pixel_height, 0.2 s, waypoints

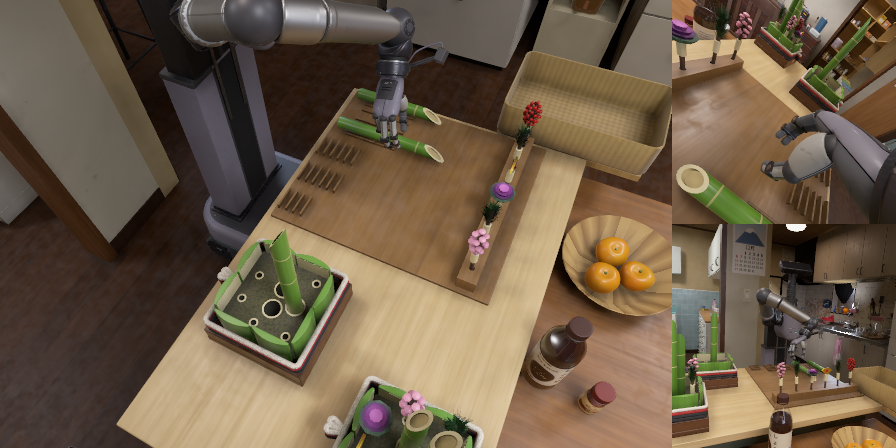R 93 744 713, 22 97 -11, -44 0 -90, 35, tips 13 15 105, 20 63 106, 6 63 105, -8 34 55. Base. Camera 851, -4 83 56, 100 4 0

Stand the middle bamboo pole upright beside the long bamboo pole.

R404124080511502520501t500500500i500500500m500501500r500500500 B500500500
